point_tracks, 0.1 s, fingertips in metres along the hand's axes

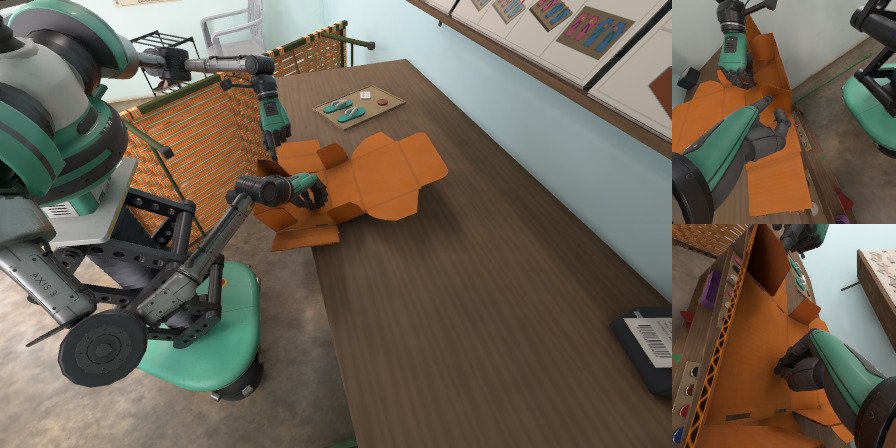R -62 -47 781, 45 54 71, 19 -83 52, 0, tips 12 48 121, 21 45 123, 3 50 125, -12 51 122, -28 53 109. L -186 -232 909, 1 60 80, -31 -76 57, 0, tips 39 -84 86, 27 -143 97, 5 -40 64, -10 -37 59, -21 -38 54. Base. Camera 1369, -4 -66 -75
0: (285.5, 174.9, 0.695)
1: (310.5, 208.2, 0.776)
2: (312.3, 202.1, 0.786)
3 thumb: (0.012, 0.048, 0.121)
4 index: (0.021, 0.045, 0.123)
5 middle: (0.003, 0.050, 0.125)
6 ring: (-0.012, 0.051, 0.122)
7 little: (-0.028, 0.053, 0.109)
10: (266.0, 111.3, 0.813)
11: (273.1, 144.8, 0.915)
12: (274.4, 148.8, 0.904)
13 thumb: (0.039, -0.084, 0.086)
14 index: (0.027, -0.143, 0.097)
15 middle: (0.005, -0.040, 0.064)
16 ring: (-0.010, -0.037, 0.059)
17 little: (-0.021, -0.038, 0.054)
base: (0.000, 0.000, 0.000)

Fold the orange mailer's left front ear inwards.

0: (287.0, 179.4, 0.705)
1: (311.0, 212.4, 0.785)
2: (312.8, 206.3, 0.795)
3 thumb: (0.021, 0.079, 0.102)
4 index: (0.019, 0.029, 0.114)
5 middle: (0.005, 0.039, 0.119)
7 little: (-0.027, 0.053, 0.110)
10: (266.1, 116.3, 0.808)
11: (273.6, 149.3, 0.910)
12: (274.5, 153.5, 0.898)
13 thumb: (0.040, -0.084, 0.086)
14 index: (0.030, -0.147, 0.091)
17 little: (-0.021, -0.038, 0.055)
